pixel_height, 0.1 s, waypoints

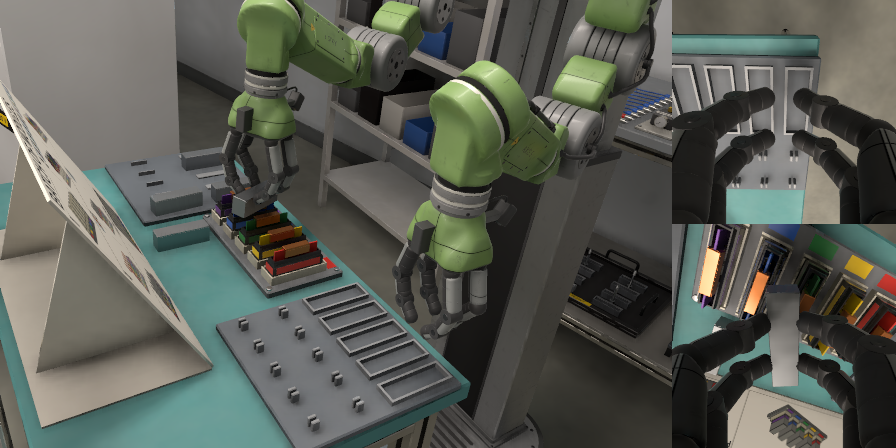R -77 437 826, -4 100 -4, 86 1 -52, 16, tips 18 -16 145, 18 16 146, -18 16 146, -18 -16 146. L 156 447 565, 0 100 0, 52 0 -85, 13, tips 19 14 146, 18 -15 146, -18 -15 146, -18 15 146. Base. Camera 542, 5 51 86, 100 -10 0

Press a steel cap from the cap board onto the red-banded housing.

R298219102497551501486t500529484i500457472m500457471r500543472 L431316095500500500501t500500500i500500500m500499500r500500500 B501499500
